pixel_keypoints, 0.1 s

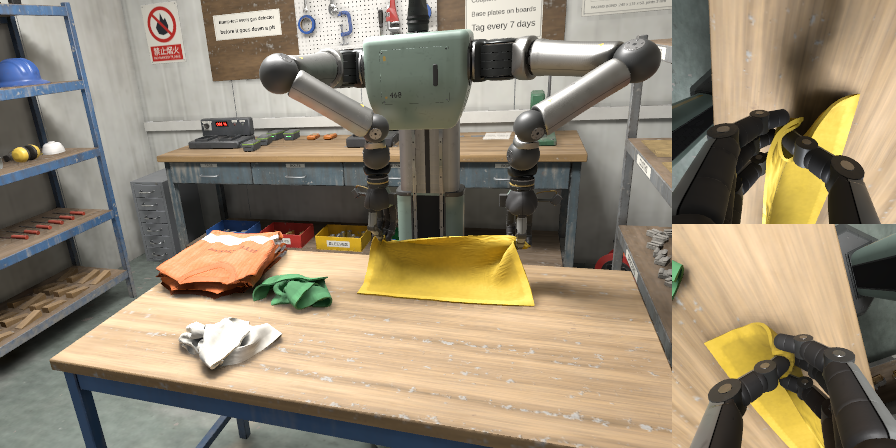R 129 33 1480, 9 94 33, 63 -30 71, 1, tips 0 -3 142, 23 0 143, 0 15 149, -23 1 144. L 480 49 1353, 8 94 33, -24 34 -91, 3, tips 0 7 142, 23 -4 144, 0 -14 147, -23 -5 144. Base. Camera 1449, -8 -94 -33

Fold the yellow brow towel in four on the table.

R541456503543516505545514501t500509495i500500500m500483494r500499499 L683463504682530506681526501t500491496i500500500m500511497r500502499 B500500500
